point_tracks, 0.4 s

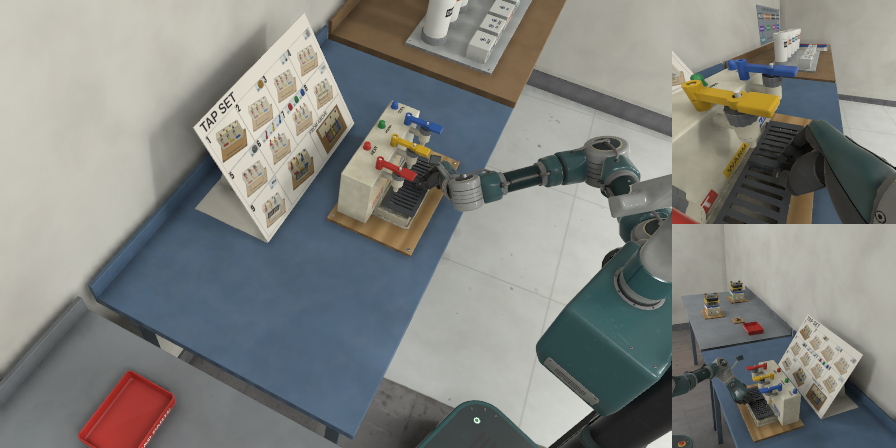R 227 -110 1560, -58 23 78, 46 -70 55, 1, tips 15 35 124, 16 57 126, 6 45 63, -10 43 56, -22 41 51. Base. Camera 2042, 7 -59 -80
0: (454.0, 167.7, 1.466)
1: (419.2, 184.1, 1.554)
2: (422.2, 178.9, 1.566)
3: (0.015, 0.035, 0.124)
4: (0.016, 0.057, 0.126)
5: (0.006, 0.045, 0.063)
6: (-0.010, 0.043, 0.056)
7: (-0.022, 0.041, 0.051)
base: (0.000, 0.000, 0.000)

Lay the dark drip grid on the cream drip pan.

0: (449.5, 167.8, 1.471)
1: (414.7, 183.2, 1.559)
2: (417.7, 178.2, 1.570)
3: (0.017, 0.048, 0.120)
4: (0.018, 0.044, 0.121)
6: (-0.010, 0.042, 0.056)
7: (-0.021, 0.041, 0.051)
